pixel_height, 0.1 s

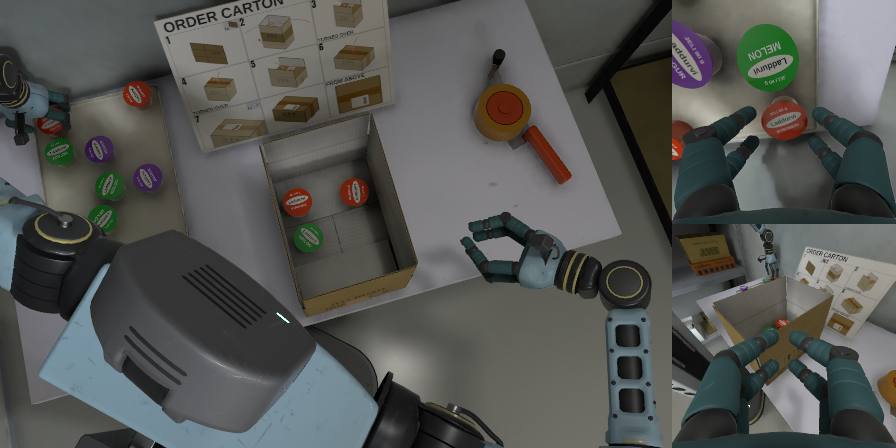R 216 959 230, -81 41 41, 45 0 89, 10, tips 19 -13 132, 19 13 131, -19 13 131, -19 -13 131. L -582 1186 537, -1 100 9, -99 0 -10, 57, tips 18 37 131, 19 -37 131, -19 -37 131, -19 36 131. Base. Camera 1250, 0 97 26, 100 0 0

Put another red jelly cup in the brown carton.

R475239291500500500501t500500500i500500500m500500500r500500500 L046117065500500500501t500501500i500499500m500499500r500501500 B500500500
